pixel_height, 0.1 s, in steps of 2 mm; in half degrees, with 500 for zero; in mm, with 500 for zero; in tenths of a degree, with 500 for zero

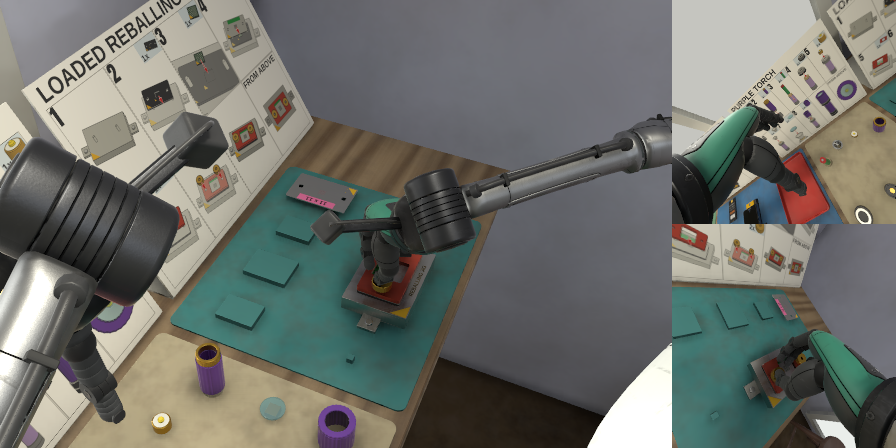R 74 631 593, -1 100 1, -18 -1 98, 14, tips 18 41 120, 24 69 125, 7 70 125, -10 40 64, -21 40 58. L -186 406 287, 0 100 0, 87 0 -48, 96, tips 15 12 123, 21 -106 124, 4 -106 125, -13 -107 122, -28 -104 102. Base. Camera 1508, 2 68 73, 100 -3 0

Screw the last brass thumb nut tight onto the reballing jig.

R381278435499462499530t496469505i500501500m500501500r500500501l500500502 L041367551 B500500500
